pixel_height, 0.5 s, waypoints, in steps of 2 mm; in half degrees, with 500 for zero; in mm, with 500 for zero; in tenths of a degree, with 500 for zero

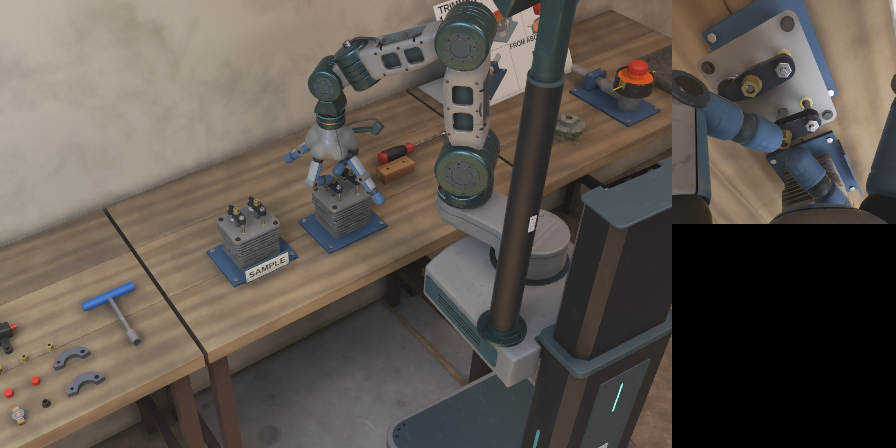R -28 1067 1347, 0 100 0, -61 0 -79, 11, tips 0 -15 127, 124 0 139, 0 15 127, -124 0 138. Base. Camera 2018, -1 66 75, 100 2 0

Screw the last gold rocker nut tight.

R332183476501372500491t500505500i500500501m500495500r500500500 B500500500
